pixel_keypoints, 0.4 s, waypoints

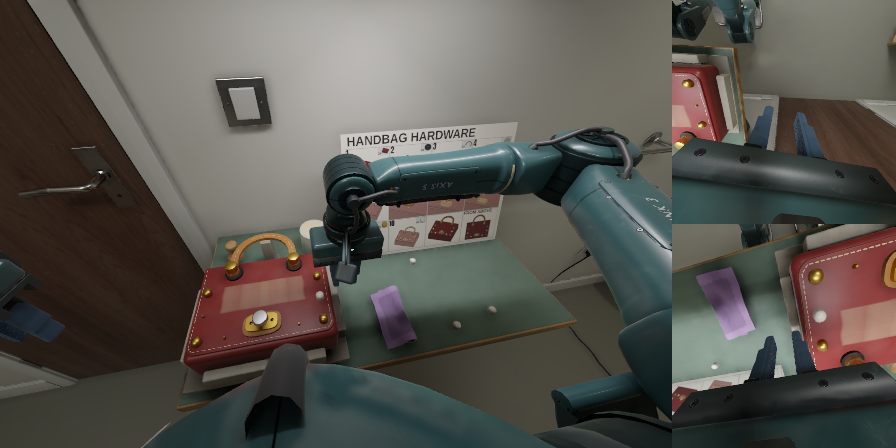R 16 101 444, 0 73 68, -98 13 -13, 23. L -393 138 305, -1 73 68, -100 0 -2, 30. Base. Head -10 43. Camera 481, 0 -73 -68

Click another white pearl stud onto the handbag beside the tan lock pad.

R570493724569549687549554687 L114578501 B500500500
